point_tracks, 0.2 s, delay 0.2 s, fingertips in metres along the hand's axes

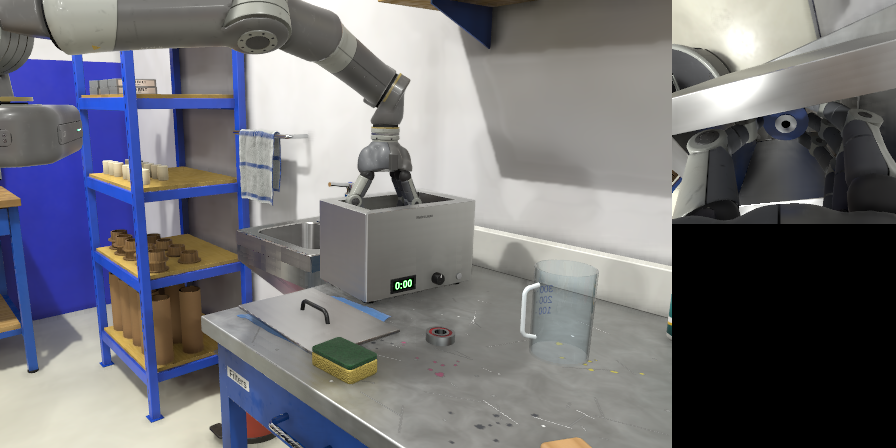R 100 -3 1206, -2 98 20, 97 -3 24, 53, tips 0 -37 176, 30 30 177, 0 39 179, -30 30 178. Camera 1179, 0 -98 -22
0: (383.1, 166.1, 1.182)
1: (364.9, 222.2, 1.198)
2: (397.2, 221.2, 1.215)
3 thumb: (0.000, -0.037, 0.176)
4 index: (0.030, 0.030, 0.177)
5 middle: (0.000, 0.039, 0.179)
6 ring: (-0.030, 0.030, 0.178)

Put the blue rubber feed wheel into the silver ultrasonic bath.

0: (382.6, 172.9, 1.185)
1: (368.0, 228.7, 1.202)
2: (393.6, 227.7, 1.216)
3 thumb: (0.000, -0.031, 0.175)
4 index: (0.030, 0.029, 0.177)
5 middle: (0.000, 0.029, 0.177)
